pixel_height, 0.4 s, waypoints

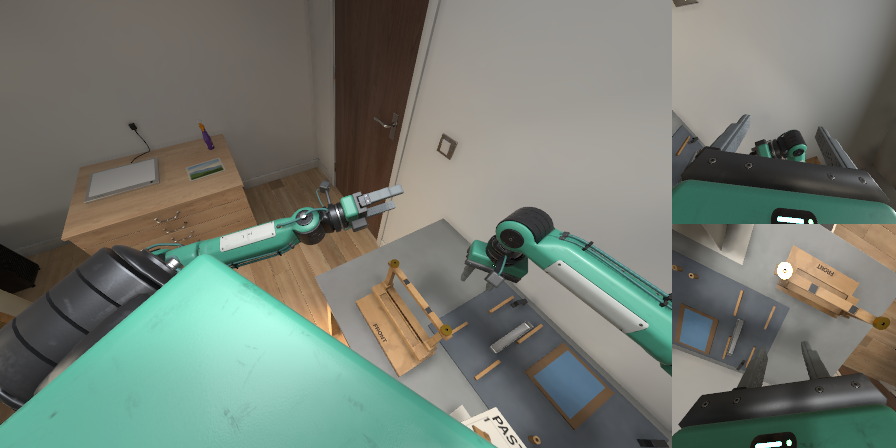R 363 575 289, 1 100 -2, -89 2 46, 50. L 133 400 411, 95 -20 24, -8 -89 -44, 97. Base. Head 32 50. Camera 934, 0 77 64, 100 0 0

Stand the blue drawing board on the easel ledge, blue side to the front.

R467286275499450499500 L392198534
